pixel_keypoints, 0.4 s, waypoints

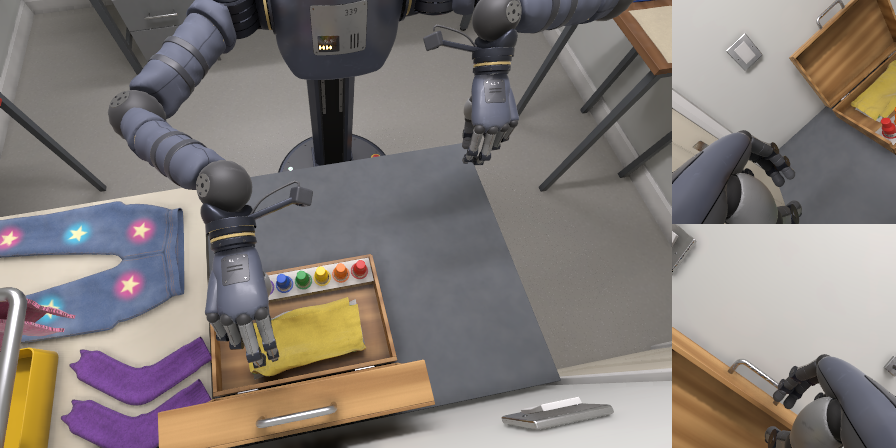R -96 164 512, 13 86 49, 16 47 -87, 27, tips 15 26 125, 24 68 126, 6 68 125, -10 40 66, -22 39 59. L 252 -140 700, 2 57 82, -3 -82 57, 23, tips 15 -28 124, 24 -65 125, 6 -66 125, -10 -40 66, -21 -39 59. Base. Camera 863, -1 -42 -91

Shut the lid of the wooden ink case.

R426579424446669436446715420t500500500i500500500m500500501r500500500l500500500 L651308500629375502634403497t500500500i500499500m500500500r500500500l501500500 B500500500
